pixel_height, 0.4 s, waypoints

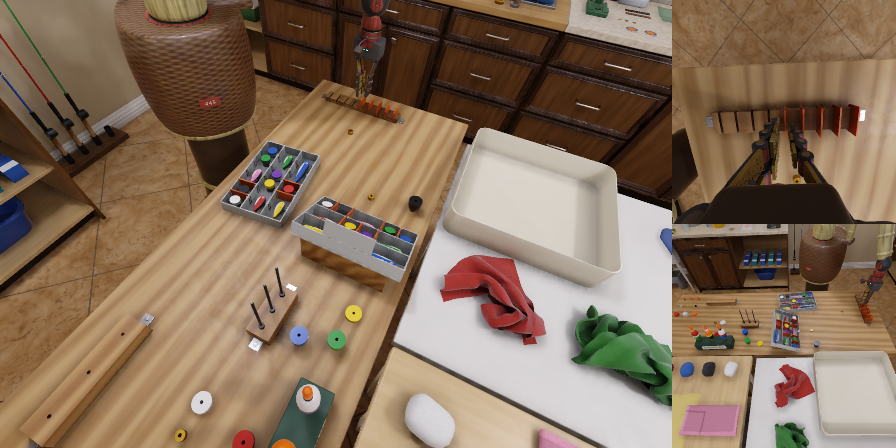R 127 631 1052, 0 100 -1, 90 0 -44, 13. Base. Camera 707, 4 81 59, 100 -5 0

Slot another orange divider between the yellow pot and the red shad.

R362095052501500499500 B500500500
